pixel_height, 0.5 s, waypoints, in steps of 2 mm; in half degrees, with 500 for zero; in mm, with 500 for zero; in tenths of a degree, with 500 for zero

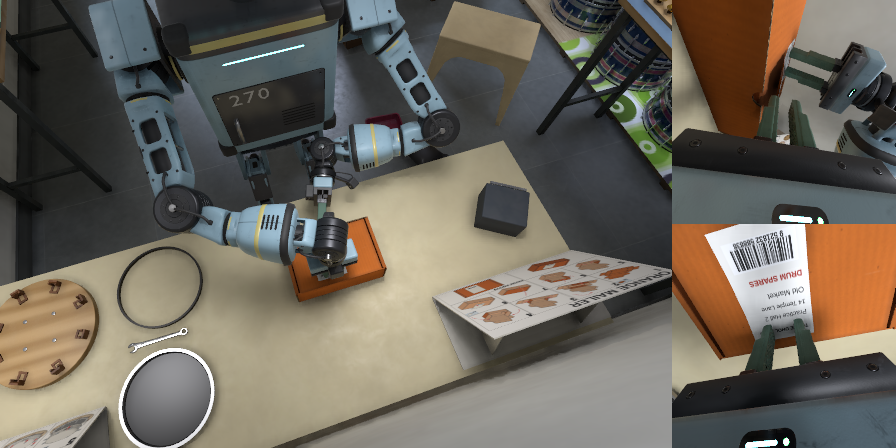R -17 945 295, 0 100 -1, 95 0 30, 26. L -46 933 407, -3 19 -98, 6 -98 -19, 14. Base. Camera 1873, -1 91 41, 100 1 0

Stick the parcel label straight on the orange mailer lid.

R331270462500500500501 L315226447514499505486 B499500500
